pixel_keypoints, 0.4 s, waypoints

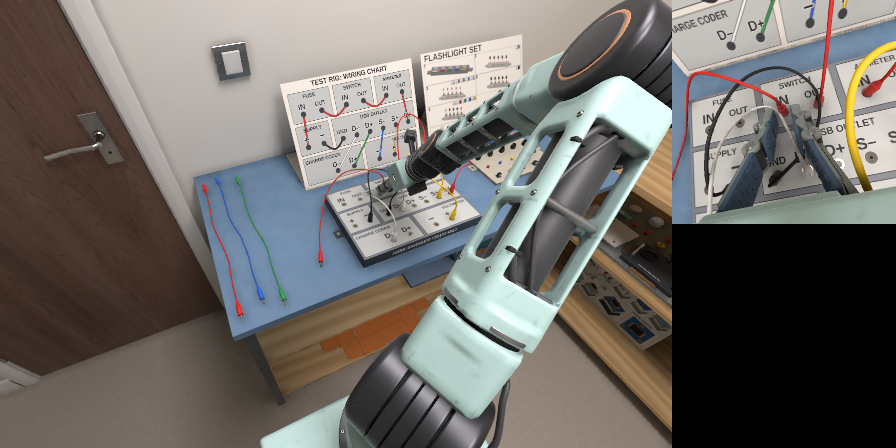R 140 -99 907, -24 14 96, 91 -32 27, 21. Base. Camera 683, 0 -66 -75

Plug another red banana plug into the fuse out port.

R591379329559413351574406353 B500500500
